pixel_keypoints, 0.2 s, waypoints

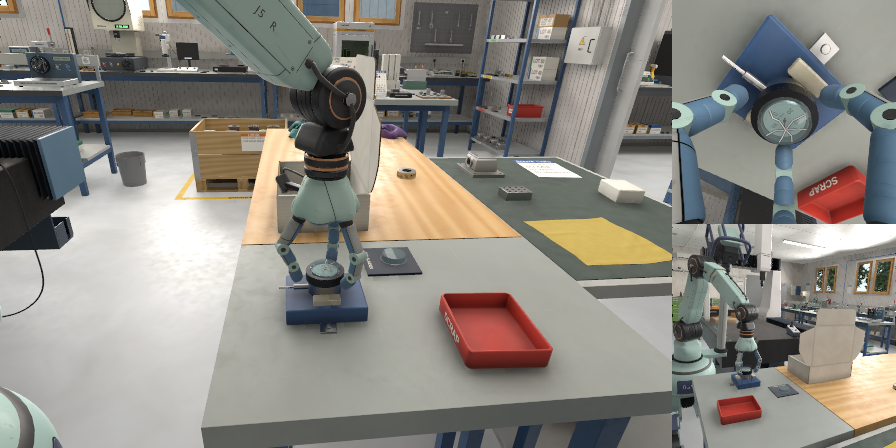R -17 68 604, -2 91 41, 95 -11 29, 68, tips 0 -42 146, 36 21 147, -36 21 146. Base. Camera 376, 2 -91 -41

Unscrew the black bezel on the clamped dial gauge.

R489455501458562533518572469t500500500i500500500m500500500 B500500500
